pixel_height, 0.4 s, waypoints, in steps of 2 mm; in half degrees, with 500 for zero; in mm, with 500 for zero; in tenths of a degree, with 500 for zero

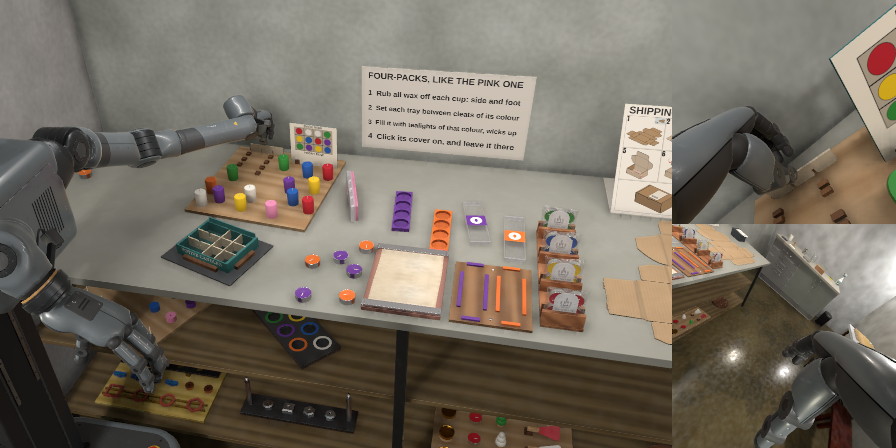R -324 686 635, 0 100 0, 98 0 -19, 96, tips 17 -13 122, 29 106 123, 6 107 125, -18 107 121. L -257 1015 1911, 6 98 20, -30 21 -93, 13, tips 17 -32 124, 25 -62 125, 6 -61 124, -13 -40 67. Base. Camera 1883, -2 58 81, 100 3 0

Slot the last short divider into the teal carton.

R118360599 L266143423500501500498t500497500i500503500m500502500r500500500 B500500500
